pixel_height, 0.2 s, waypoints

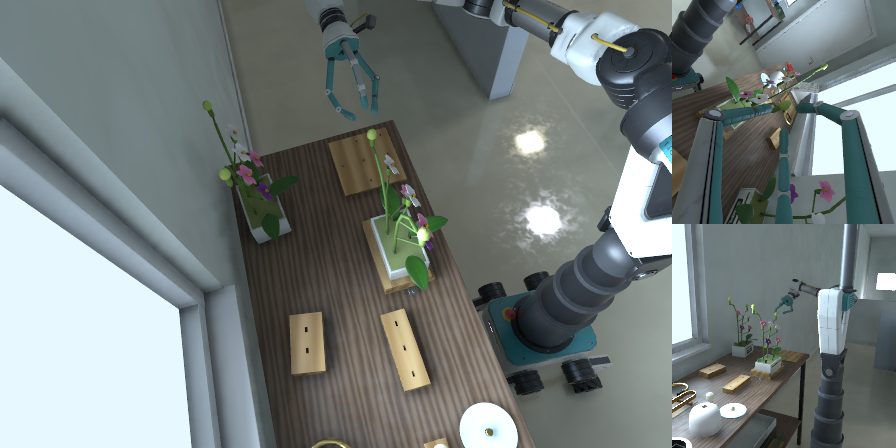R -16 724 661, 27 31 -91, -77 -49 -39, 42, tips 0 -27 200, 24 14 200, -24 14 200. Base. Camera 1079, -9 88 47, 99 10 0

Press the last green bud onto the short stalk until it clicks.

R364103357500500500502t500498500i503501500m497501500 B500500500
